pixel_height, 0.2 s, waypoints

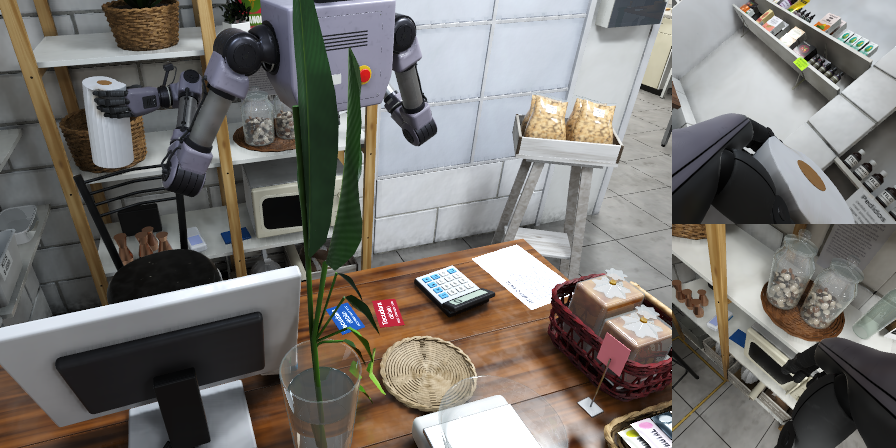R -25 633 1659, -3 94 -34, -48 28 83, 96, tips 15 -12 123, 26 105 124, 5 106 125, -16 106 122, -40 102 103. L -650 442 1384, -99 -2 16, 16 10 98, 82, tips 15 8 124, 24 -89 126, 5 -90 125, -15 -90 121, -36 -85 109. Base. Camera 838, 0 54 84, 100 1 0

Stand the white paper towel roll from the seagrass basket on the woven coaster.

R329120205500500500500 L106093396500500500485t500492501i499504499m500502500r500503500l500500500 B450445614
